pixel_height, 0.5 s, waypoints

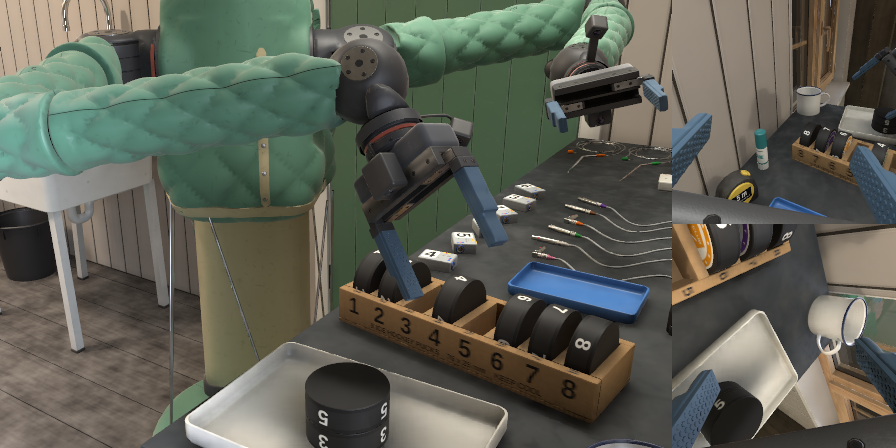R 105 253 594, 36 72 -60, 54 -68 -49, 108. L 351 165 875, -12 11 -99, -96 25 15, 110. Camera 397, 0 34 94, 100 0 0

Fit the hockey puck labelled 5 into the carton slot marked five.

R368269136468449558500 L610111232500500500500
